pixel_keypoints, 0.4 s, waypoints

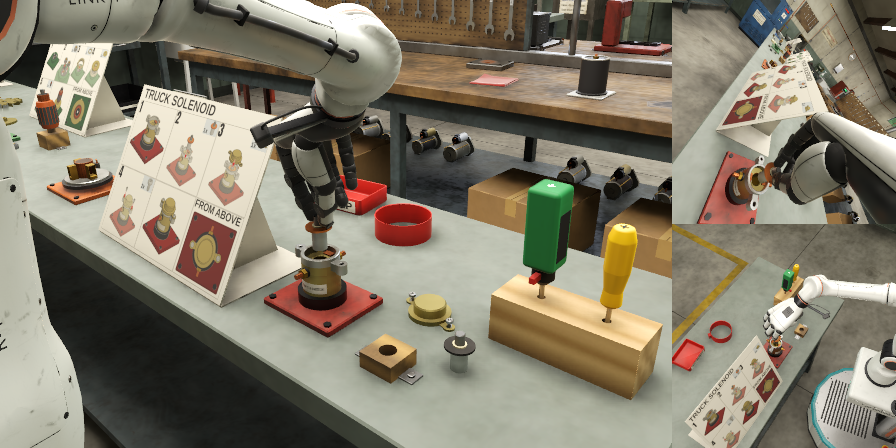R -23 -19 874, 17 80 58, -49 -44 75, 3, tips 21 52 176, 30 80 179, 6 73 177, -18 72 173, -39 74 155. Base. Camera 499, -4 -91 -42

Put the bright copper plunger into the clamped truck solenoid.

R466389510486501511480492507t502511496i499490496l500500500 B500500500
